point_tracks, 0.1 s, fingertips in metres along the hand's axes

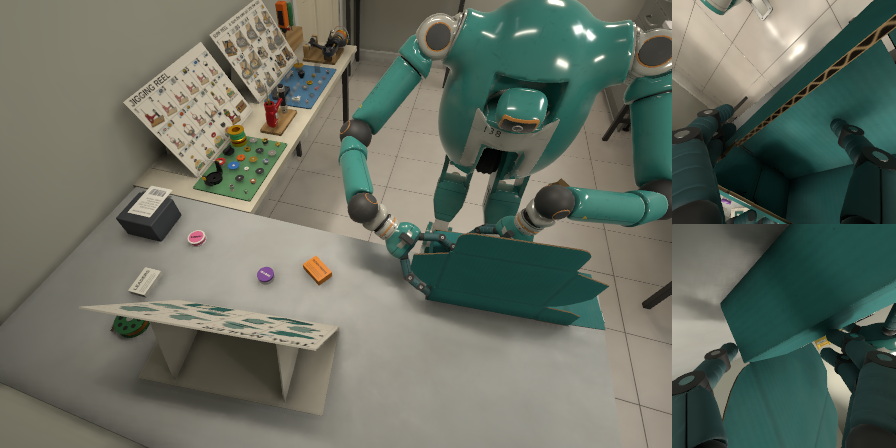R 247 107 829, 78 62 6, 61 -79 11, 96, tips 0 -61 146, 12 54 146, -12 50 147. L 390 86 907, -27 56 78, 45 79 -42, 107, tips 0 62 146, 12 -63 147, -12 -63 147. Base. Camera 1580, -4 -64 -77
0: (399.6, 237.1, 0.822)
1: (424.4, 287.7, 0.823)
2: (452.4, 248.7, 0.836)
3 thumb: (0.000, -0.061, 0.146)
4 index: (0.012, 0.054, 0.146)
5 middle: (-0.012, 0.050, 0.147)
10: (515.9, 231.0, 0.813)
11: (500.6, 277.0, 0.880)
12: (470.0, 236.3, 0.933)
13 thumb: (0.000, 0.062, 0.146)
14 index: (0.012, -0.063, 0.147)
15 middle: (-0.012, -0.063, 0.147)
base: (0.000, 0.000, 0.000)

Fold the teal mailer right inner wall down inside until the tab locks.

0: (399.7, 233.2, 0.826)
1: (419.7, 284.3, 0.829)
2: (450.4, 253.0, 0.831)
3 thumb: (0.000, -0.062, 0.146)
4 index: (0.012, 0.041, 0.146)
5 middle: (-0.012, 0.038, 0.147)
10: (516.9, 236.1, 0.817)
11: (502.0, 281.6, 0.888)
12: (469.6, 237.4, 0.940)
13 thumb: (0.000, 0.072, 0.144)
14 index: (0.012, -0.062, 0.147)
